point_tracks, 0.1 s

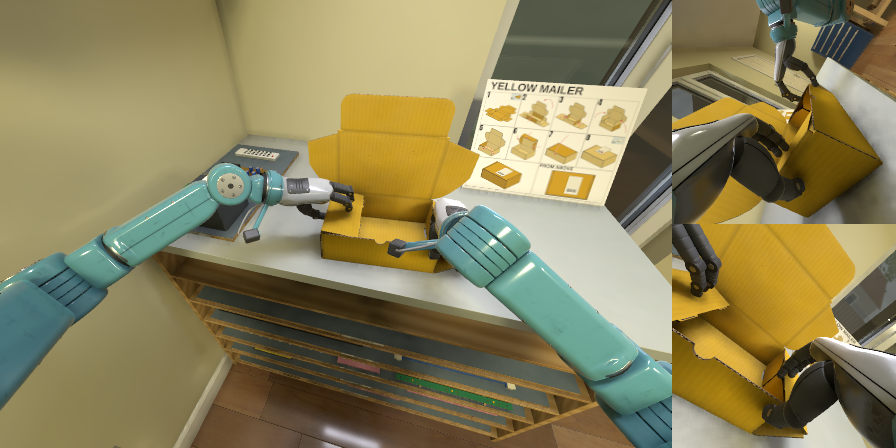R 192 30 494, 10 50 86, 30 -84 45, 50, tips 15 16 124, 21 72 125, 3 88 125. L -5 -29 560, 43 32 84, -88 34 32, 45, tips 15 -19 124, 21 -79 125, 4 -80 125. Base. Head 14 43. Camera 1315, 0 -73 -68
0: (452.1, 203.6, 0.391)
1: (431.7, 254.6, 0.478)
2: (436.1, 223.5, 0.510)
3: (0.015, 0.016, 0.124)
4: (0.021, 0.072, 0.125)
5: (0.003, 0.088, 0.125)
10: (303.7, 185.6, 0.459)
11: (320.0, 215.2, 0.570)
12: (346.2, 204.6, 0.549)
13: (0.015, -0.019, 0.124)
14: (0.021, -0.079, 0.125)
15: (0.004, -0.080, 0.125)
base: (0.000, 0.000, 0.000)
head: (0.251, 0.748)

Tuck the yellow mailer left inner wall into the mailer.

0: (450.2, 206.2, 0.398)
1: (430.9, 253.9, 0.487)
2: (434.0, 229.9, 0.513)
3: (0.015, 0.018, 0.124)
4: (0.021, 0.073, 0.125)
5: (0.004, 0.081, 0.125)
10: (303.4, 185.9, 0.461)
11: (318.7, 215.8, 0.573)
12: (346.9, 204.4, 0.550)
13: (0.015, -0.014, 0.124)
14: (0.021, -0.080, 0.126)
